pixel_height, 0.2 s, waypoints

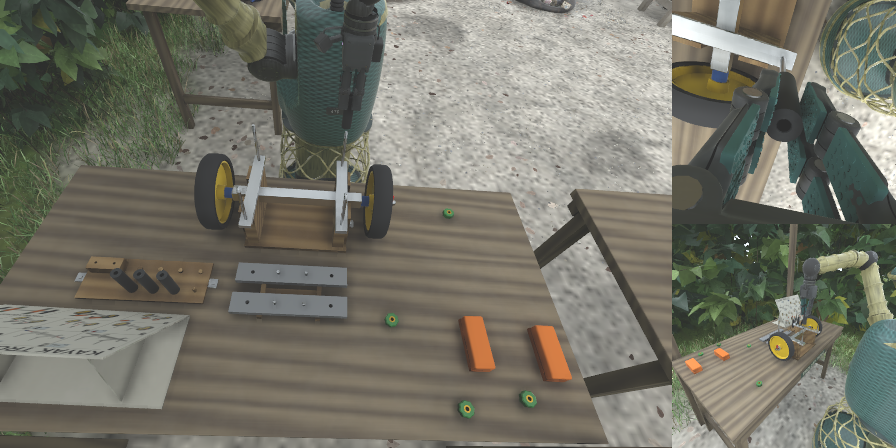R 64 419 642, -1 100 0, 1 0 100, 18. Base. Camera 768, 6 82 57, 100 -8 0

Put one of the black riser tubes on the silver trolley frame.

R349098347500500500491 B500500500
